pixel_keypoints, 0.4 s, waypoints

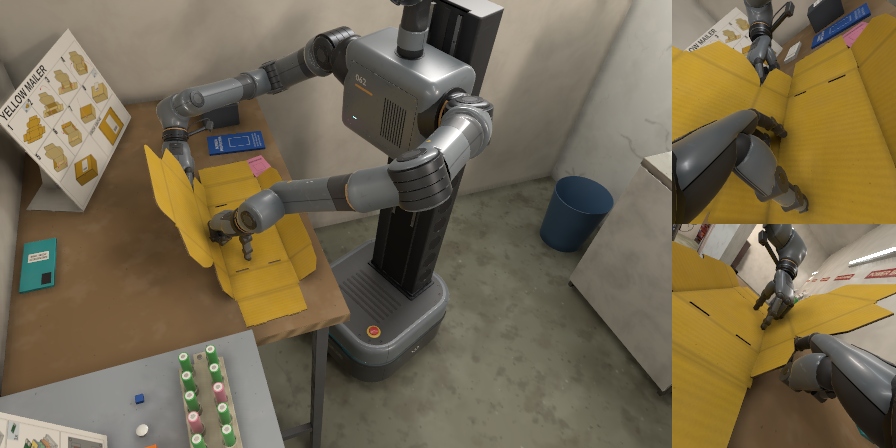R -394 -79 1314, -6 89 45, 24 45 -86, 0, tips 35 77 95, 29 110 121, 6 40 64, -13 38 59. L -252 48 1213, -12 69 72, 80 49 -34, 59, tips 16 5 124, 28 -97 125, 6 -44 75, -13 -40 67. Base. Camera 1743, 5 -69 -72

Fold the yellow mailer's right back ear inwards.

R355396489356459492355463492t500500499i500501500m500500501r500500500 L394477501407539502385518500t501497500i500500500m500500500r500500500 B500500500
